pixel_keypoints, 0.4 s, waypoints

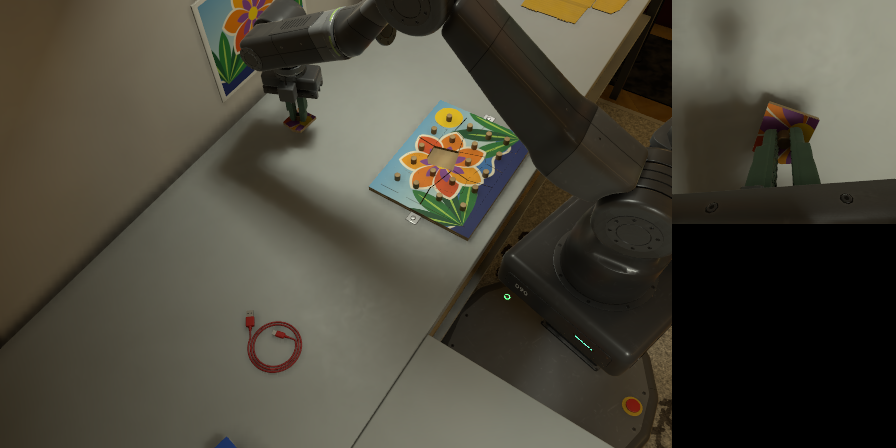R -79 -232 1204, 7 55 83, 97 15 -18, 11. Base. Camera 937, -8 -55 -83

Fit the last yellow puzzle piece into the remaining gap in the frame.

R508280474508343477516348475 B500500500
